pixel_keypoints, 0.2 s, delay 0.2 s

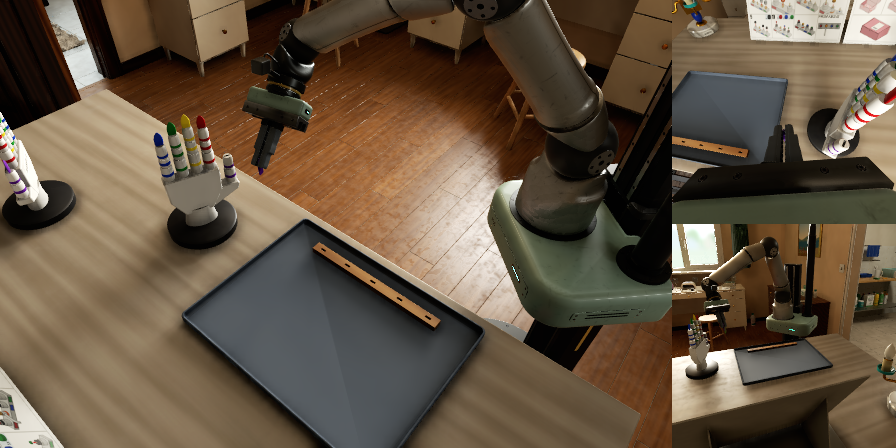R -135 -114 902, -33 94 5, -89 -33 32, 3. Base. Camera 743, 1 -70 -71

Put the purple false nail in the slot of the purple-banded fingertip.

R432293501397379520393372523 B500500500
